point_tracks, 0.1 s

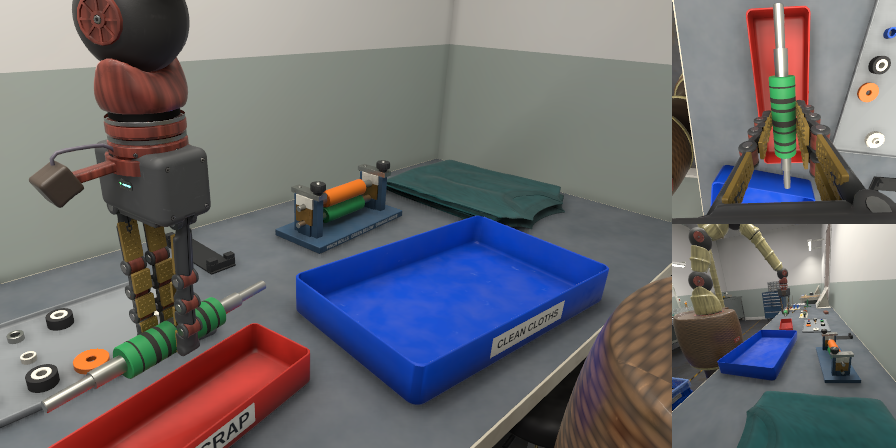R -158 97 511, -2 92 40, -80 -25 55, 30. Base. Camera 434, 2 -92 -39
0: (156.3, 208.7, 0.463)
1: (187.9, 333.5, 0.498)
2: (155.1, 314.8, 0.525)
base: (0.000, 0.000, 0.000)

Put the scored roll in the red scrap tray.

0: (159.8, 248.8, 0.479)
1: (186.4, 365.5, 0.515)
2: (160.7, 349.6, 0.537)
